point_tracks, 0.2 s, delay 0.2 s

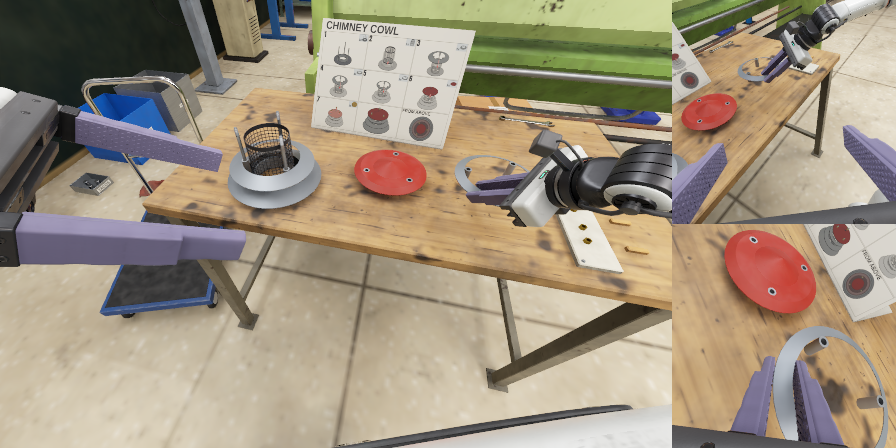R 291 -66 552, -21 -6 98, 70 -71 10, 21. L -114 -28 257, 79 10 60, 41 64 -65, 128. Base. Camera 475, 0 -65 -76
0: (532.2, 186.9, 0.434)
1: (471.6, 197.8, 0.549)
2: (484.5, 183.9, 0.554)
10: (29.4, 163.8, 0.185)
11: (226.6, 247.9, 0.209)
12: (207.2, 155.9, 0.305)
base: (0.000, 0.000, 0.000)

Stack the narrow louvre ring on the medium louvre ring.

0: (490.1, 156.4, 0.416)
1: (433.7, 174.2, 0.528)
2: (443.6, 161.2, 0.533)
10: (29.1, 163.9, 0.186)
11: (226.2, 247.9, 0.209)
12: (207.0, 155.9, 0.306)
